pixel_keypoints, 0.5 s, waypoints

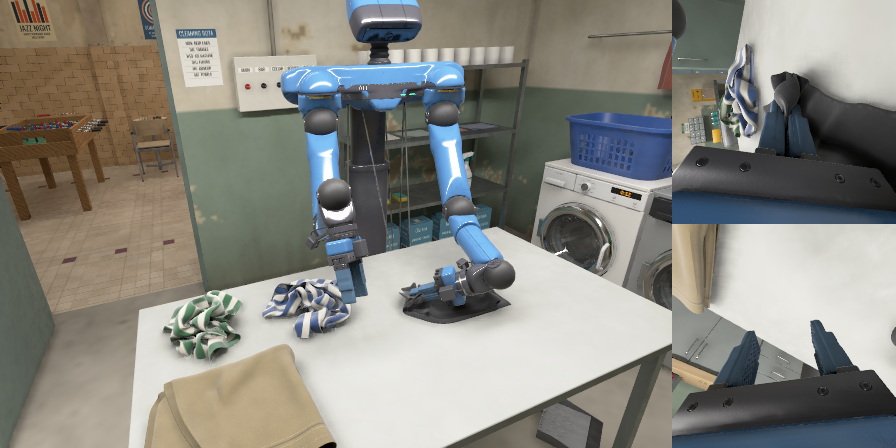R 41 154 853, 21 98 -4, 41 -5 91, 60. L 219 195 1071, -82 32 47, 43 89 16, 8. Base. Camera 1476, -3 -92 -39

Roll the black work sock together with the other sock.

R507523500 L628584488588611490582591487 B500500500
